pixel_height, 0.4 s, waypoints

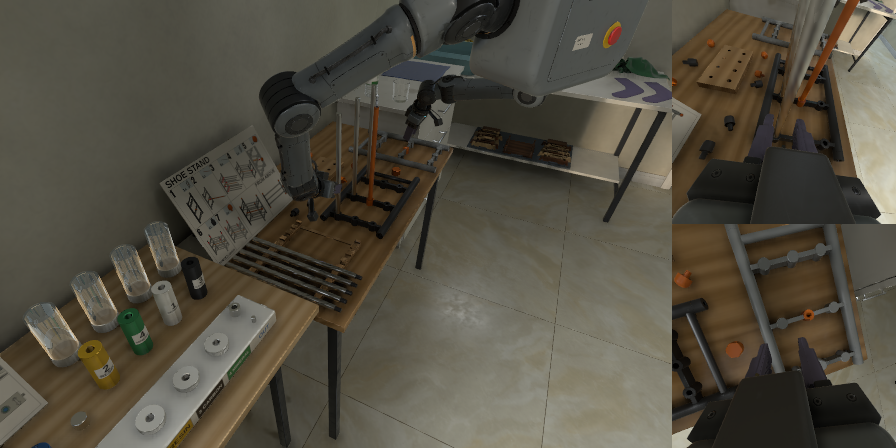R 302 724 1506, -15 93 33, 56 -19 81, 40. L -8 706 1083, 40 51 76, 89 -3 -45, 30. Base. Camera 862, 0 62 78, 100 0 0

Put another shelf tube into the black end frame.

R409133138 L325198140455482469494 B500500500
